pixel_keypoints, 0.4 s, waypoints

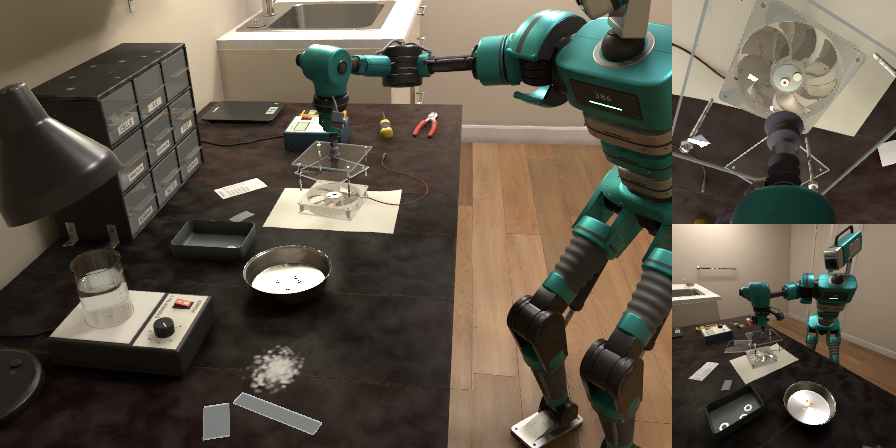R -4 -142 1300, 5 88 48, -94 21 -28, 0. Camera 625, -5 -87 -48

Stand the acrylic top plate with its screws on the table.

R514347378
